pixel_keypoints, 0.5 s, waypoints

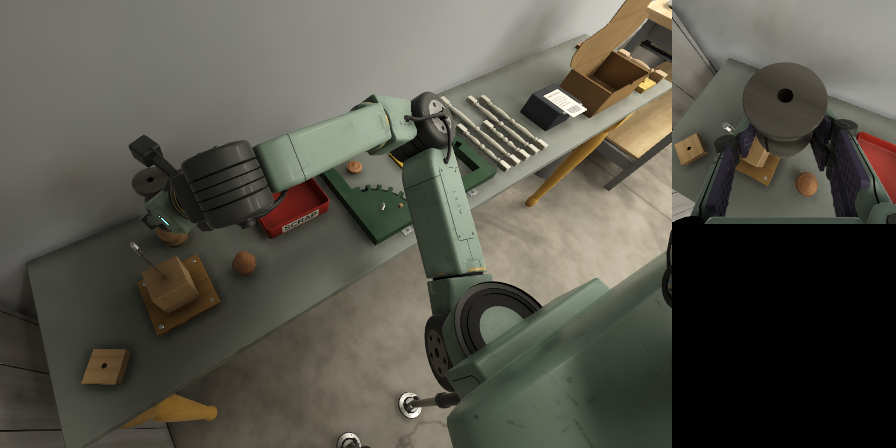R -263 -30 503, -65 4 76, 53 -70 49, 53. Base. Camera 690, 8 -53 -85

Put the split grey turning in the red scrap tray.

R436442814404452801430431767 B500500500
